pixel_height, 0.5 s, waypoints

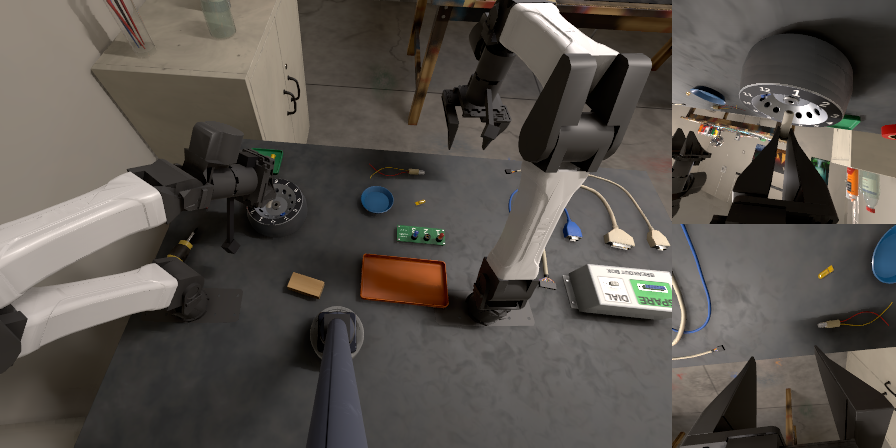R 300 508 491, 1 100 -2, -100 1 3, 75. L -145 544 375, 42 67 60, -85 8 51, 12. Camera 628, 0 87 49, 100 0 0

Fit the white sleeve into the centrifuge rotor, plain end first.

L269199073503501499495
